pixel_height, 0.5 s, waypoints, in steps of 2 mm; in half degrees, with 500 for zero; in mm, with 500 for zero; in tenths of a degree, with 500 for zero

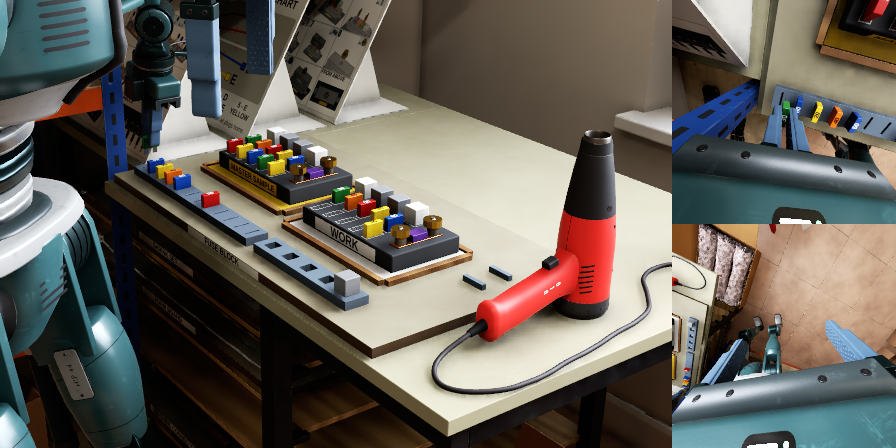R -76 242 844, 0 100 0, -26 0 -96, 110. L -309 623 1812, -10 99 11, 58 15 -80, 8. Base. Camera 1491, 0 40 92, 100 -1 0

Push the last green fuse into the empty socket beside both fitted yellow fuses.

R234078624 L195133449497500497492 B500500500
